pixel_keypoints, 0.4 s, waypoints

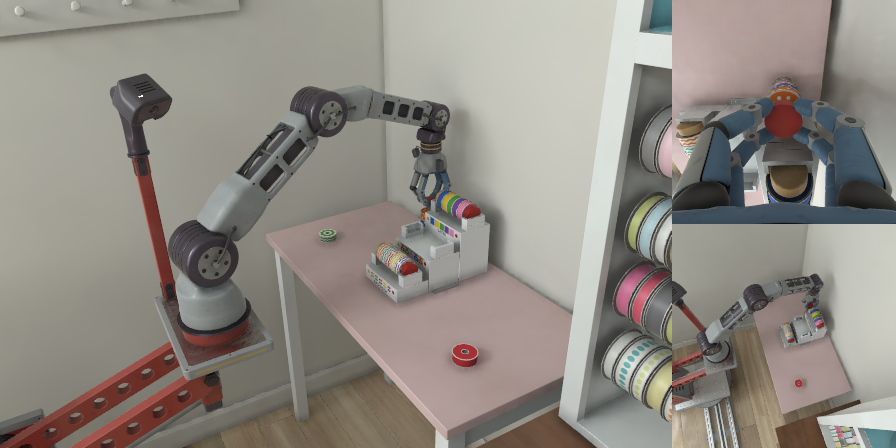R 278 -73 1697, 6 90 44, 89 -24 38, 21, tips 20 -18 145, 18 18 145, -18 18 145, -18 -19 145. Base. Camera 856, -6 -90 -44

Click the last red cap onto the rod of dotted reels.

R594409501589467503596464500t498524488i503465481m503467482r503535481
